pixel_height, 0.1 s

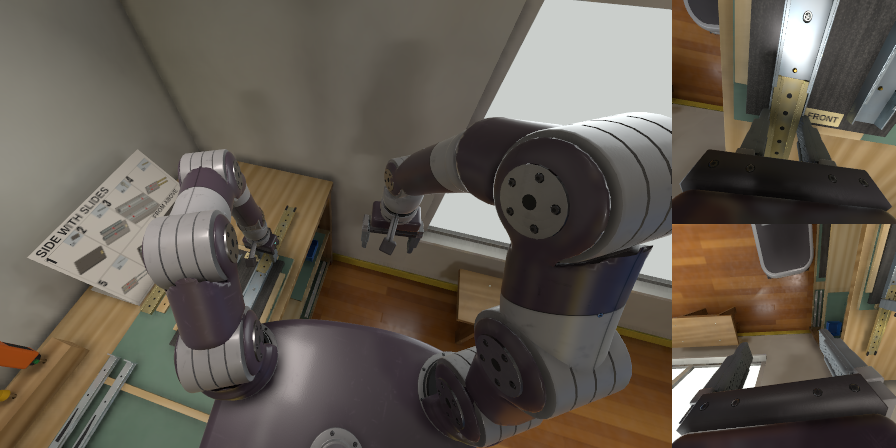R 120 556 318, 0 100 0, -99 0 15, 94. L -231 830 426, 0 100 1, -96 0 27, 39. Base. Camera 888, 0 83 56, 100 0 0

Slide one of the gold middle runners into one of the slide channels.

R386242332500500500500 L266255059500500500494 B500500500
